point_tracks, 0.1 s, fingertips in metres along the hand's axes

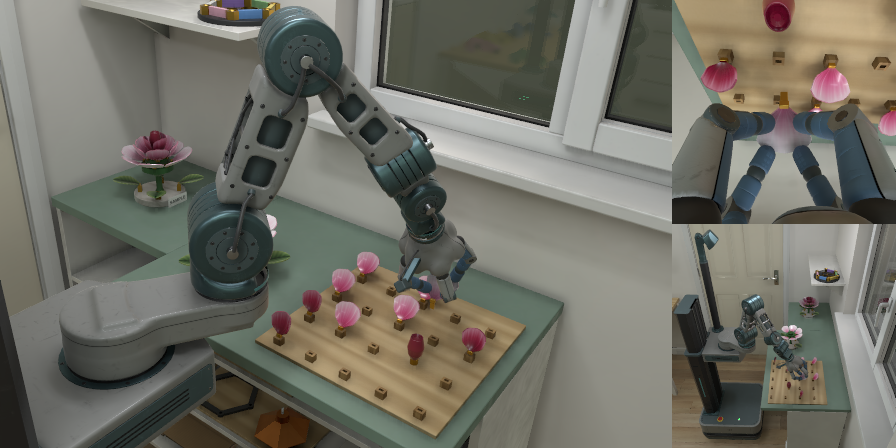R 187 101 1183, 26 58 78, -24 -74 63, 34, tips 0 -26 157, 26 0 158, 0 27 158, -27 0 158. Base. Camera 771, 4 -88 -47
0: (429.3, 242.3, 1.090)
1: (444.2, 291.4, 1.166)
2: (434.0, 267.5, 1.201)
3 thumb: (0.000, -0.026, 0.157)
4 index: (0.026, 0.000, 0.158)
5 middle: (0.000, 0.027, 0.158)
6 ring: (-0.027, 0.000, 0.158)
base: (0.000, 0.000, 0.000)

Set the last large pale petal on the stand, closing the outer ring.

0: (420.5, 231.3, 1.084)
1: (432.6, 277.9, 1.166)
2: (423.2, 261.2, 1.191)
3 thumb: (0.000, -0.003, 0.145)
4 index: (-0.010, 0.000, 0.136)
5 middle: (0.000, -0.009, 0.136)
6 ring: (0.009, 0.000, 0.136)
base: (0.000, 0.000, 0.001)
